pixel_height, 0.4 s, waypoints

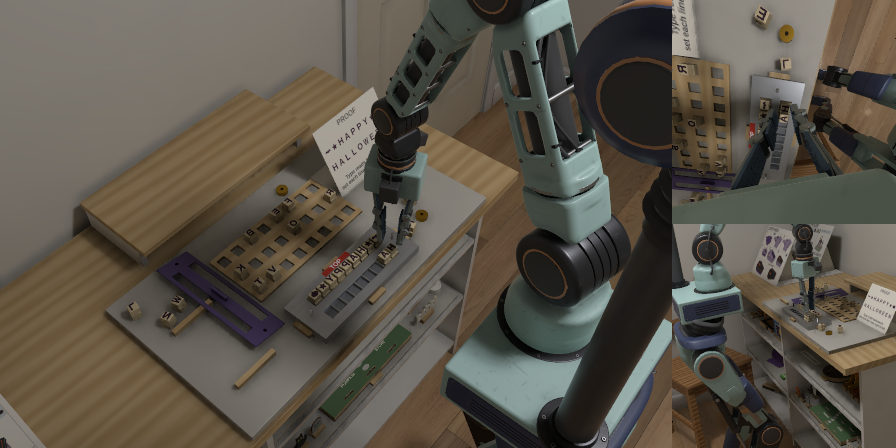R 82 999 848, -1 100 0, 96 1 -28, 24. Base. Camera 1095, -1 76 66, 100 2 0

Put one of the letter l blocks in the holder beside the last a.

R402217095501418500500 B500500500
